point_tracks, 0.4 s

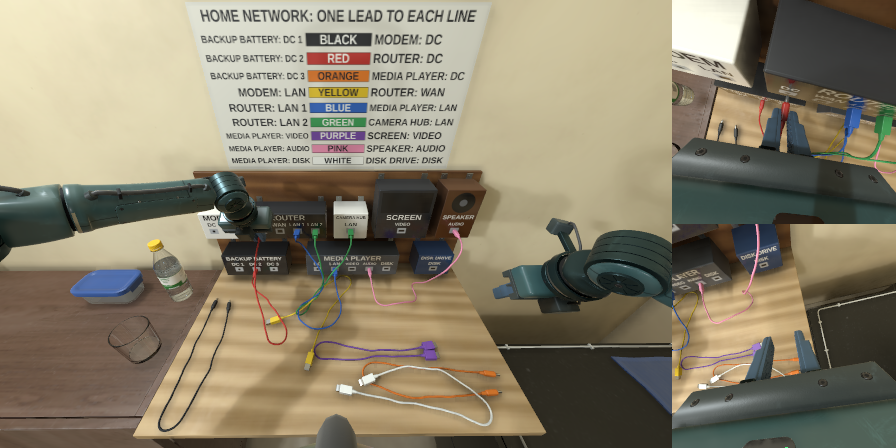R 343 136 463, 0 43 90, 100 0 0, 30. L -207 34 630, -1 45 89, 100 -1 2, 10. Base. Head 0 34. Camera 590, 0 -83 -56
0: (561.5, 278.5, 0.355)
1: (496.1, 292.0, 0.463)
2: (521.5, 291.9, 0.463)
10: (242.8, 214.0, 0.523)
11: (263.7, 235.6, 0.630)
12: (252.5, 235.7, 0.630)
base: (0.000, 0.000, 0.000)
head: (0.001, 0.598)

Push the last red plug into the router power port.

0: (561.4, 278.4, 0.355)
1: (496.0, 291.8, 0.463)
2: (521.4, 291.8, 0.463)
10: (243.8, 211.5, 0.531)
11: (262.4, 233.2, 0.638)
12: (255.0, 233.3, 0.638)
